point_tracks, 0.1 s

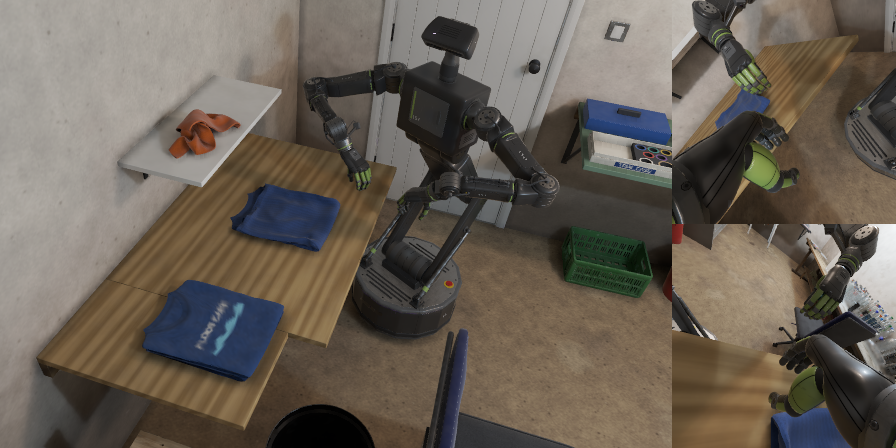R 82 -157 2069, -4 77 64, 77 43 -47, 45, tips 15 17 124, 21 76 125, 4 77 125, -12 77 122, -28 79 110. L 273 -40 1953, -10 74 66, 77 48 -42, 44, tips 15 -17 124, 21 -76 126, 4 -77 125, -13 -78 122, -27 -80 109. Base. Camera 1327, 7 -76 -65
0: (359.3, 153.7, 1.993)
1: (350.2, 177.6, 2.084)
2: (364.0, 184.5, 2.054)
3: (0.015, 0.017, 0.124)
4: (0.021, 0.076, 0.125)
5: (0.004, 0.077, 0.125)
6: (-0.012, 0.077, 0.122)
7: (-0.028, 0.079, 0.110)
10: (419.6, 184.8, 1.873)
11: (420.3, 216.0, 1.940)
12: (405.1, 207.4, 1.967)
13: (0.015, -0.017, 0.124)
14: (0.021, -0.076, 0.126)
15: (0.004, -0.077, 0.125)
16: (-0.013, -0.078, 0.122)
17: (-0.027, -0.080, 0.109)
base: (0.000, 0.000, 0.000)

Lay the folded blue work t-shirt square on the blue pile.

0: (359.4, 153.8, 1.992)
1: (350.4, 177.7, 2.084)
2: (364.2, 184.6, 2.053)
4: (0.021, 0.077, 0.125)
6: (-0.012, 0.078, 0.122)
10: (419.7, 185.0, 1.873)
11: (420.5, 216.2, 1.939)
12: (405.3, 207.5, 1.966)
14: (0.021, -0.077, 0.125)
base: (-0.004, -0.010, 0.026)
